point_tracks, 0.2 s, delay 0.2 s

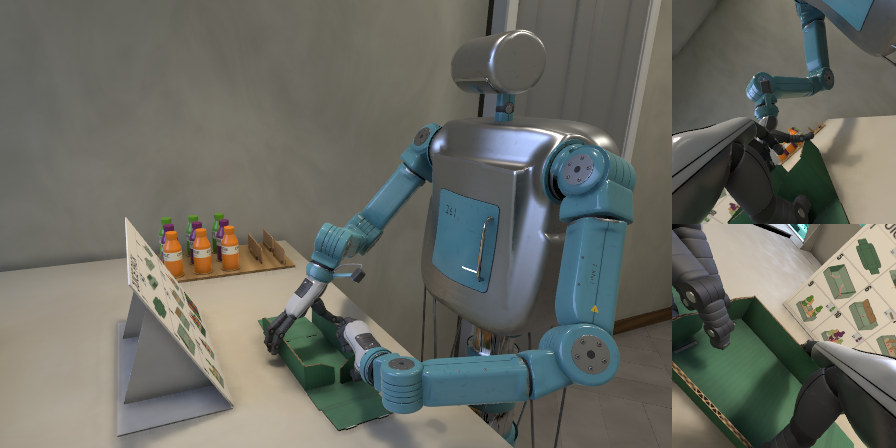R -61 253 1041, 12 93 36, -84 29 -46, 96, tips 15 -36 106, 21 130 107, 4 130 108. L 21 257 948, -33 50 80, 30 86 -41, 43, tips 17 -7 118, 15 -86 119, 6 -44 74. Base. Camera 1408, 2 -96 -27
0: (299.1, 290.6, 0.998)
1: (329.5, 328.2, 1.068)
2: (283.7, 349.5, 1.014)
3: (0.015, -0.036, 0.106)
4: (0.021, 0.130, 0.107)
5: (0.004, 0.130, 0.108)
10: (368.9, 332.7, 0.853)
11: (350.4, 367.3, 0.935)
12: (340.6, 336.7, 0.961)
13: (0.017, -0.007, 0.118)
14: (0.015, -0.086, 0.119)
15: (0.006, -0.044, 0.074)
base: (0.000, 0.000, 0.000)

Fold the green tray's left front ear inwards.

0: (301.7, 295.7, 1.004)
1: (330.2, 334.3, 1.073)
2: (284.0, 353.8, 1.019)
3: (0.019, -0.028, 0.113)
4: (0.021, 0.129, 0.108)
5: (0.004, 0.130, 0.109)
10: (363.7, 321.5, 0.895)
11: (346.4, 355.7, 0.978)
12: (337.1, 326.8, 1.004)
13: (0.015, -0.007, 0.119)
